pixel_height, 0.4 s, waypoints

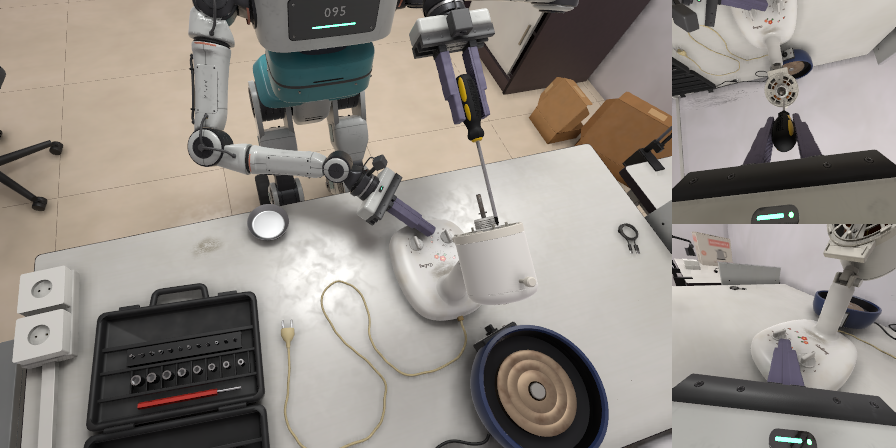R 274 787 423, 85 33 -42, -44 -1 -90, 0. L 262 468 478, 25 41 -88, 97 -6 25, 33. Camera 845, 6 88 48, 100 -7 0

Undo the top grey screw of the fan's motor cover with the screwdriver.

R424233038503501505500 L470113377525542412467
